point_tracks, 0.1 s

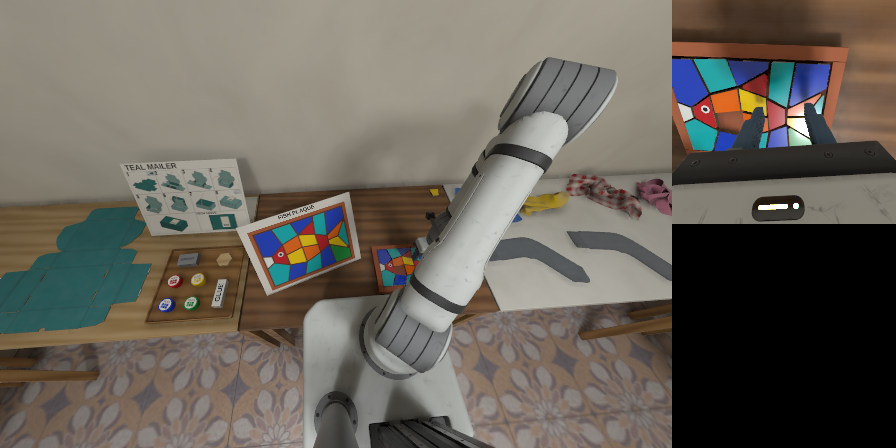R 320 120 833, -5 53 84, 98 -13 14, 48. Base. Camera 819, 0 -56 -83
0: (434.7, 240.2, 0.731)
1: (412.4, 256.7, 0.828)
2: (429.5, 253.9, 0.837)
base: (0.000, 0.000, 0.000)

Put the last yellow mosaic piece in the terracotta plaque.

0: (436.8, 231.2, 0.751)
1: (415.2, 249.6, 0.845)
2: (430.7, 244.8, 0.859)
